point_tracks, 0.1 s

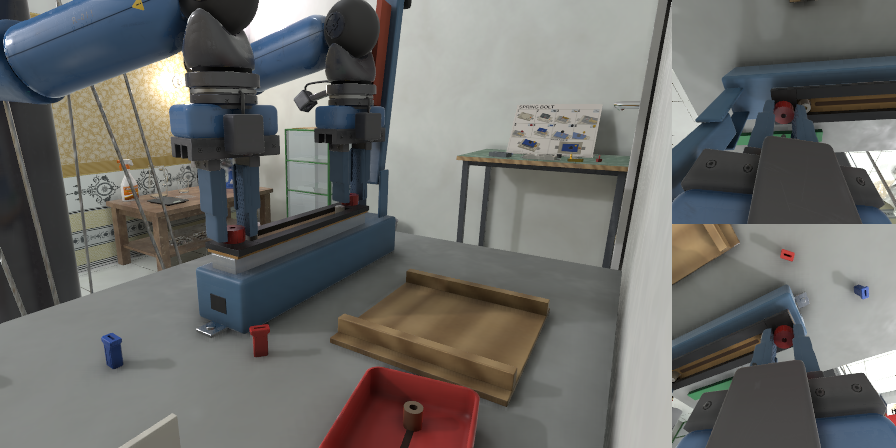R -109 2 452, 0 97 26, -75 17 -64, 24. L 21 -47 635, 0 97 26, -75 16 -63, 25. Base. Camera 224, 1 -97 -25
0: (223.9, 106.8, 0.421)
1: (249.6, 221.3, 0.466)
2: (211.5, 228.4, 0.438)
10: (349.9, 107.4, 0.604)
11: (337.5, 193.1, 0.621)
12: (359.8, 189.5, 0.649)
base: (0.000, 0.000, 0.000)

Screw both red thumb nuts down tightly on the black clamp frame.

0: (224.1, 107.1, 0.421)
1: (250.6, 224.0, 0.456)
2: (211.6, 226.1, 0.447)
10: (350.0, 107.5, 0.605)
11: (336.1, 191.9, 0.631)
12: (361.6, 190.9, 0.639)
